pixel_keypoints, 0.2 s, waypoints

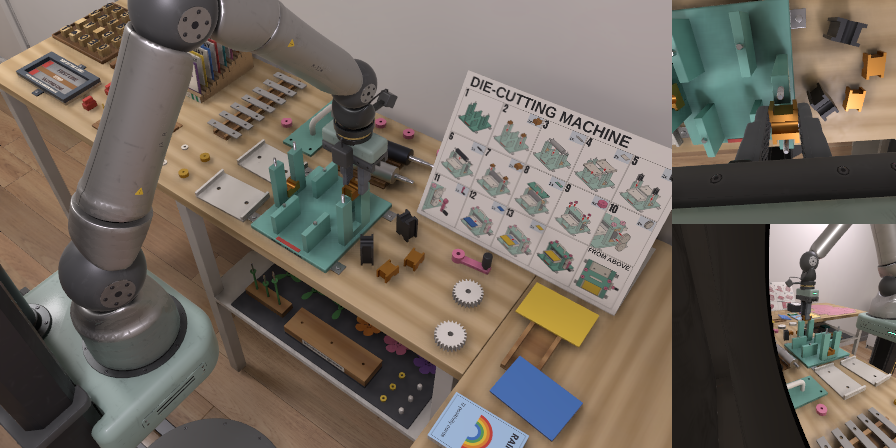R 36 -76 1195, 4 66 75, 78 45 -44, 25. Camera 981, -5 -67 -74

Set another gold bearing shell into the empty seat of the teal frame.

R518367504511434502527446505
